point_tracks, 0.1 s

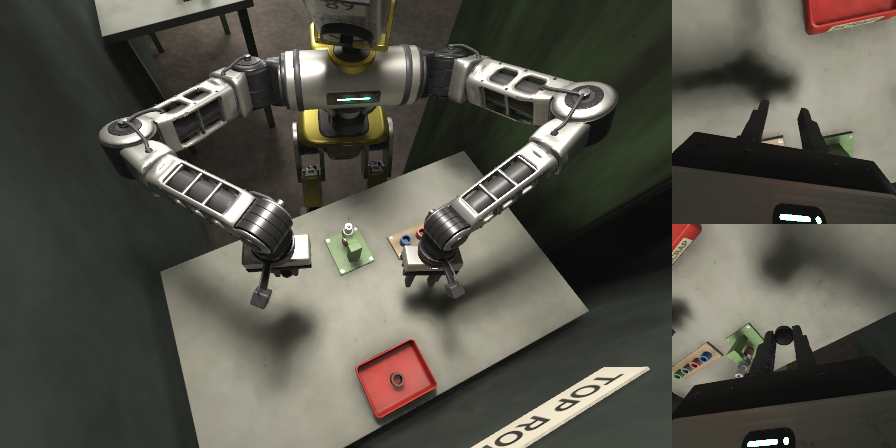R -99 92 618, 0 43 90, -100 7 -3, 24. L 192 131 710, -1 59 81, -100 1 -2, 41. Base. Camera 793, 0 -42 -91
0: (274.8, 247.7, 0.509)
1: (296.3, 268.2, 0.618)
2: (274.1, 269.8, 0.617)
10: (432.5, 253.4, 0.614)
11: (405.3, 280.3, 0.710)
12: (431.9, 280.0, 0.711)
base: (0.000, 0.000, 0.000)

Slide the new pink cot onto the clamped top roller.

0: (274.8, 247.6, 0.509)
1: (290.2, 268.6, 0.618)
2: (280.2, 269.3, 0.618)
10: (436.6, 234.7, 0.633)
11: (409.1, 258.7, 0.736)
12: (434.6, 257.5, 0.738)
